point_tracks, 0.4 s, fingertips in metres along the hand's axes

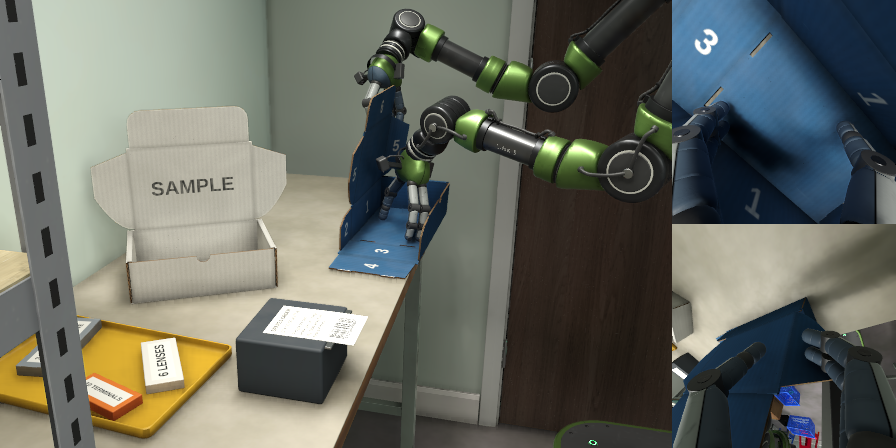R 99 -209 1476, -5 100 0, 64 3 77, 41, tips 0 -29 145, 12 28 146, -12 31 147. L 126 -2 1379, -23 95 22, -38 -30 88, 120, tips 0 69 146, 12 -67 147, -12 -69 146. Base. Camera 1279, 0 -94 -33
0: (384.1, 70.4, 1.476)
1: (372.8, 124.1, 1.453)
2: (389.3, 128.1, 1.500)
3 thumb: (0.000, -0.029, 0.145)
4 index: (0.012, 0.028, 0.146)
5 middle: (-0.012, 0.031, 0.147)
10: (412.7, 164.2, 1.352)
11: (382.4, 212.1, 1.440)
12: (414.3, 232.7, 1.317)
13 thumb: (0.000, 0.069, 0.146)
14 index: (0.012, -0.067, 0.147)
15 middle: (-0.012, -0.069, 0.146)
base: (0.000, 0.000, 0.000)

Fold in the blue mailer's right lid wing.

0: (386.2, 73.6, 1.471)
1: (371.0, 125.9, 1.444)
2: (393.7, 131.1, 1.476)
5 middle: (-0.012, 0.028, 0.146)
10: (414.1, 172.6, 1.351)
11: (383.8, 218.2, 1.437)
12: (411.6, 240.6, 1.330)
13 thumb: (0.000, 0.069, 0.145)
15 middle: (-0.012, -0.032, 0.151)
